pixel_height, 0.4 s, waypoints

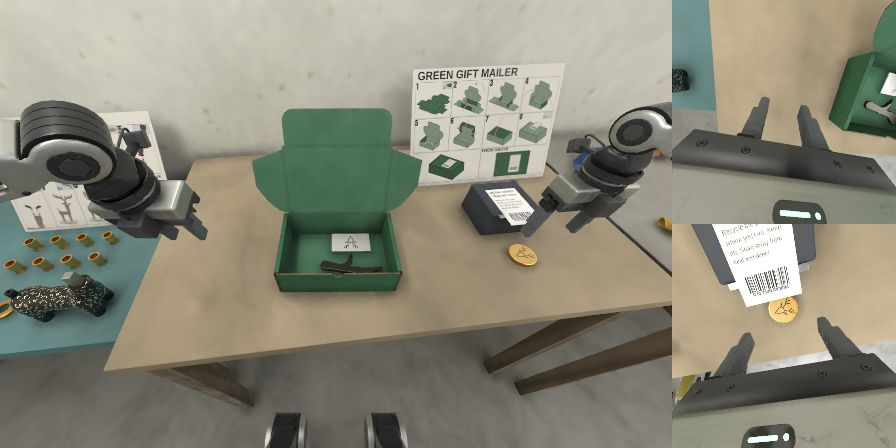R 427 380 324, 0 100 0, 99 0 11, 88. L -257 335 275, 0 97 26, 100 0 -1, 40. Base. Head 0 49. Camera 486, 0 75 66, 100 0 0

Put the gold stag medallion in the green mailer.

R523252013500499500500 L185231151 B500500500
